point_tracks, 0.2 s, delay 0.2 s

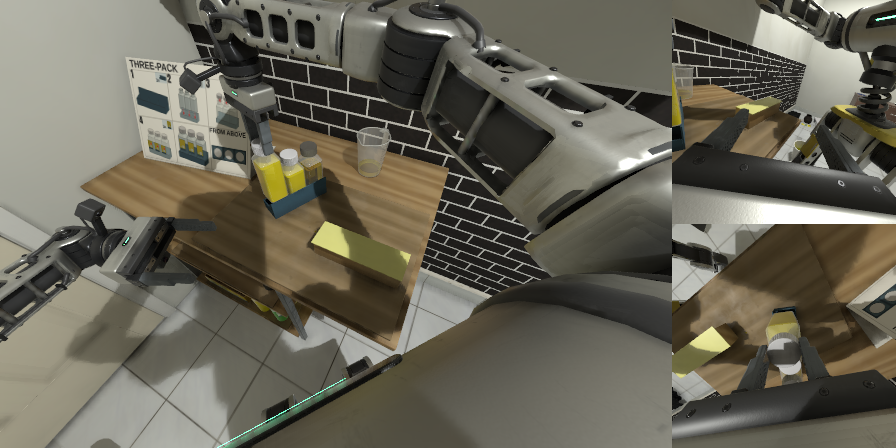R -161 -172 489, -2 64 77, -69 -56 45, 41. L -242 46 398, 100 2 0, -2 79 -61, 94. Base. Head -24 52. Camera 498, 0 -62 -79
0: (243.9, 80.3, 0.397)
1: (268.0, 148.8, 0.475)
2: (252.5, 137.2, 0.503)
10: (128.0, 247.8, 0.398)
11: (182.3, 280.0, 0.363)
12: (208.1, 223.3, 0.433)
base: (0.000, 0.000, 0.000)
head: (-0.418, 0.909)

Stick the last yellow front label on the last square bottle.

0: (249.3, 98.5, 0.421)
1: (270.2, 159.7, 0.503)
2: (257.6, 149.8, 0.526)
10: (128.3, 247.8, 0.399)
11: (182.5, 279.9, 0.363)
12: (208.3, 223.3, 0.433)
